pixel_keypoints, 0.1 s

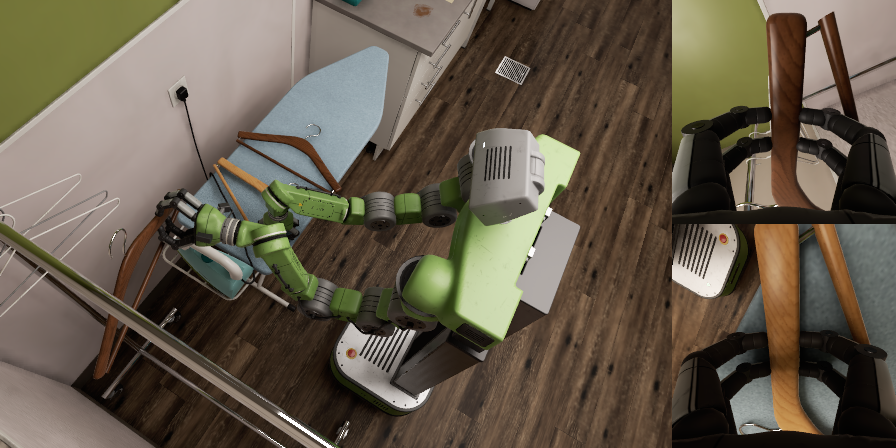R -190 35 1523, -10 45 89, -99 2 -12, 25, tips 18 -21 129, 18 20 129, -18 21 129, -18 -21 129. L -391 -20 1014, -97 -23 0, -18 80 57, 24, tips 18 21 129, 18 -19 129, -18 -19 129, -18 22 129. Camera 2257, 10 -46 -88

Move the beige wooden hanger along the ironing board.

R443488501447513500438514501t500515492i500476487m500475486r500528482 L377502501324492497323475505t500484491i500524486m500525484r500472481
